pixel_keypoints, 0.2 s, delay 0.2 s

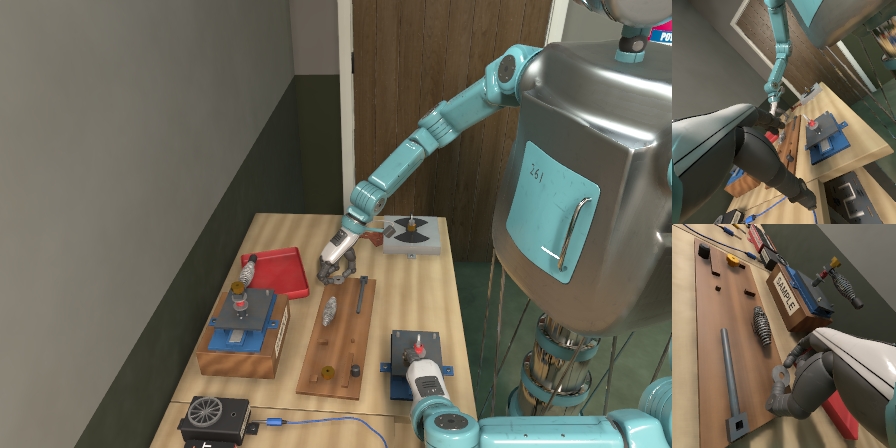R 4 142 1262, 3 84 53, -85 31 -43, 15, tips 17 26 107, 17 66 109, 7 45 65. L 139 286 840, -2 52 85, 13 85 -52, 96, tips 15 12 123, 24 -105 124, 6 -106 125. Base. Camera 825, -3 -85 -53

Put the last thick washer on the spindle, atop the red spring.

R502525490506582487500587492t499502499i500495498m500500500 L596726500t500500500i499500500
